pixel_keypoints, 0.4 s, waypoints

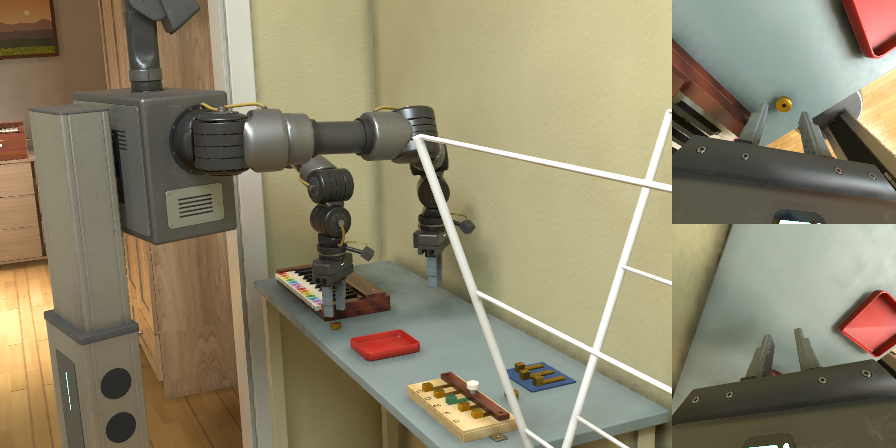R 226 128 1969, 5 97 22, -36 22 -91, 30. L -3 194 1983, 5 97 22, -49 21 -84, 44. Base. Camera 677, -5 -97 -22

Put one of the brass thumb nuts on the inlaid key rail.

R596506500 L495569504492649505505638502 B500500500
